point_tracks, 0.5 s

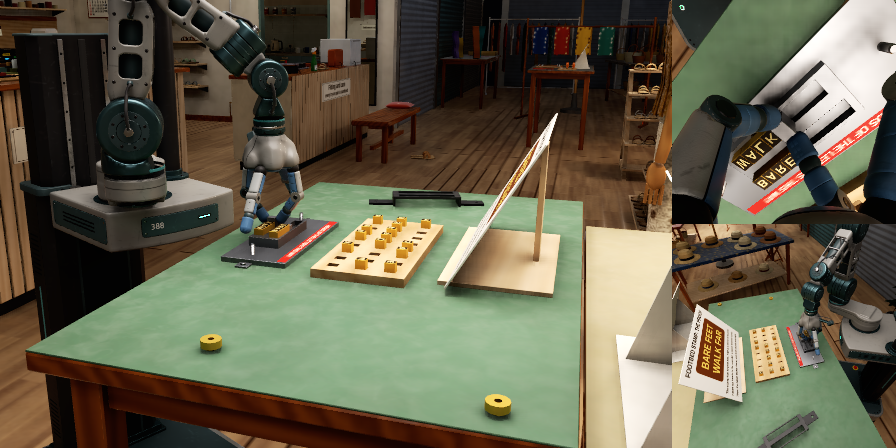R -123 -19 1370, 1 96 30, 94 9 -32, 15, tips 0 -17 157, 119 0 143, 0 17 157, -116 0 145. Base. Camera 400, 0 -96 -27
0: (269.4, 152.8, 1.334)
1: (263.3, 212.7, 1.375)
2: (279.9, 214.2, 1.364)
3: (0.000, -0.017, 0.157)
4: (0.119, 0.000, 0.143)
5: (0.000, 0.017, 0.157)
6: (-0.116, 0.000, 0.145)
base: (0.000, 0.000, 0.000)

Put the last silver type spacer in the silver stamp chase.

0: (268.4, 154.7, 1.333)
1: (263.3, 214.7, 1.373)
2: (278.2, 216.1, 1.363)
3: (0.000, -0.016, 0.157)
4: (0.120, 0.000, 0.143)
5: (0.000, 0.015, 0.156)
